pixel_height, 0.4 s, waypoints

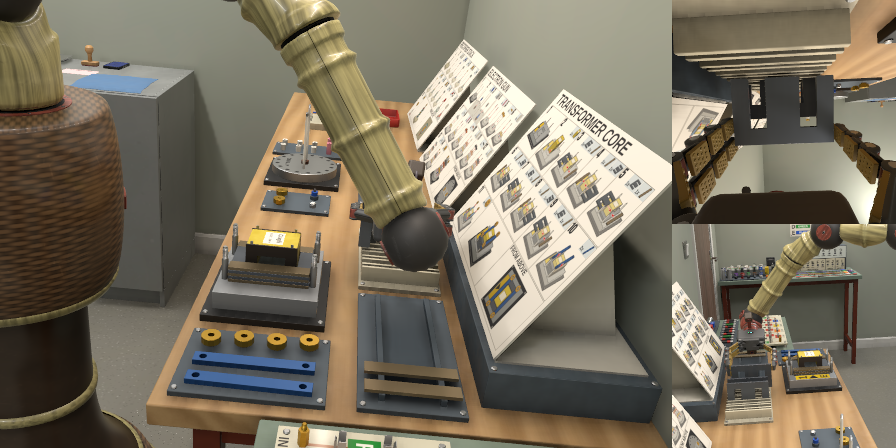R 139 400 962, 5 28 96, -100 0 5, 120. Base. Camera 498, 4 41 91, 100 -9 0

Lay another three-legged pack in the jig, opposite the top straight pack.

R356206098444499502491 B500500500
